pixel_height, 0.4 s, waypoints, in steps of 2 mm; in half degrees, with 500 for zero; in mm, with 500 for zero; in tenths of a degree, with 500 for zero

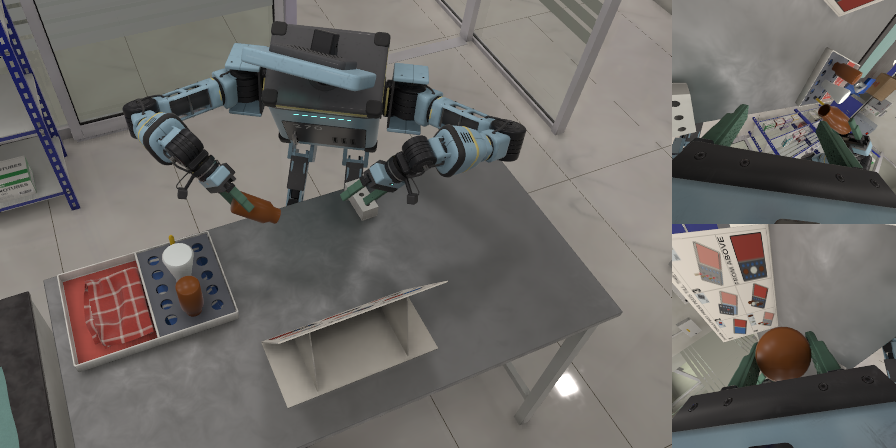R -187 1266 1042, 67 67 -33, -43 71 55, 59. L 104 1278 1092, -69 71 -9, -61 -65 -44, 95. Base. Camera 2361, 3 79 62, 100 -4 0

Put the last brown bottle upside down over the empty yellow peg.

R211207546487481546490 L374192531484527457500 B500500500
